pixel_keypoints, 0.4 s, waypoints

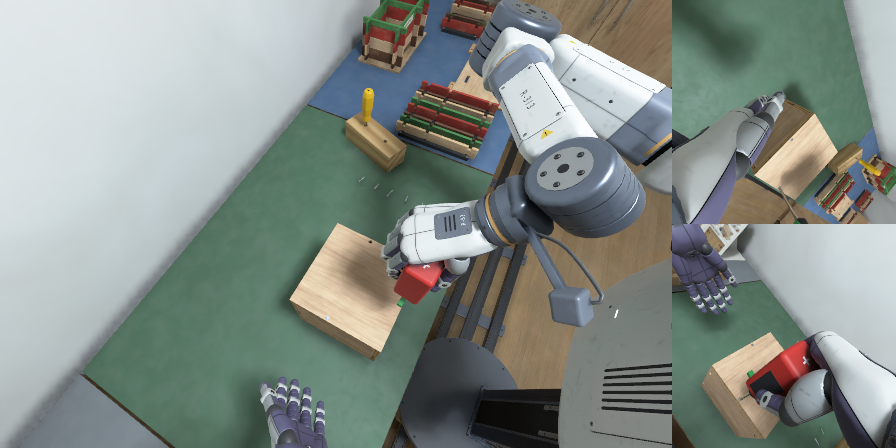R 116 69 450, 0 49 87, -100 -8 5, 32, tips 32 24 123, 19 74 125, 4 66 124, -12 65 122, -27 68 109. L -32 201 449, 31 -76 57, 39 -44 -81, 30, tips 55 -104 75, 27 -144 97, 4 -154 102, -18 -145 97, -40 -123 85. Base. Camera 773, -3 -47 -88

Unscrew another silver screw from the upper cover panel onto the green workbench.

R599518528591574523566571521t489538485i501474493m500493498l500500500 L440855502481706498469710506t501500500i500500500m500501500r500500500l500499499 B500500500
